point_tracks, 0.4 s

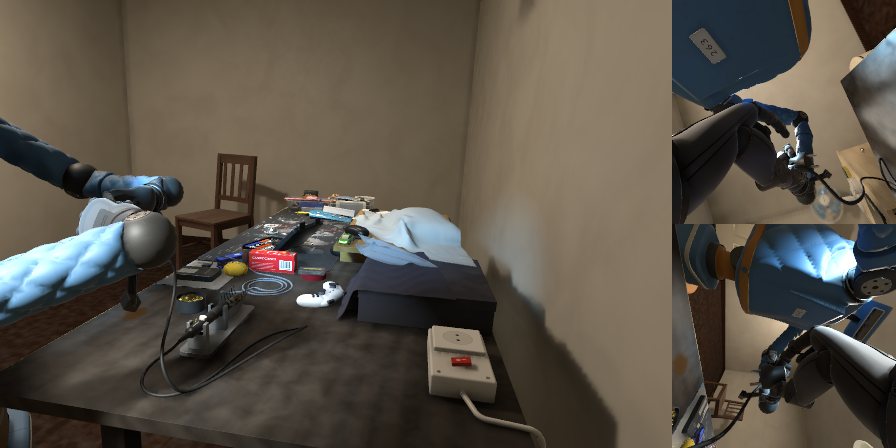R -358 16 728, -8 8 99, -94 -34 -5, 8, tips 12 30 122, 25 65 124, 6 45 63, -14 43 57. L -391 9 796, 48 39 -79, 83 8 55, 32, tips 17 -13 123, 26 -79 125, 6 -44 75, -13 -41 66. Camera 390, 4 -98 -21
0: (89.3, 227.4, 0.609)
1: (131.5, 235.3, 0.728)
2: (115.7, 229.7, 0.727)
3: (0.012, 0.030, 0.122)
4: (0.025, 0.065, 0.124)
5: (0.006, 0.045, 0.063)
6: (-0.014, 0.043, 0.057)
10: (118.2, 204.2, 0.890)
11: (138.7, 228.6, 0.810)
12: (107.8, 226.6, 0.781)
13: (0.017, -0.013, 0.123)
14: (0.026, -0.079, 0.125)
15: (0.006, -0.044, 0.075)
16: (-0.013, -0.041, 0.066)

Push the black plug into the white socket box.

0: (119.2, 224.0, 0.606)
1: (166.1, 234.4, 0.724)
2: (156.0, 229.6, 0.726)
3: (0.026, 0.071, 0.101)
4: (0.022, 0.023, 0.099)
6: (-0.013, 0.043, 0.056)
10: (118.2, 202.7, 0.896)
11: (138.1, 226.8, 0.816)
12: (107.3, 224.6, 0.788)
15: (0.006, -0.044, 0.076)
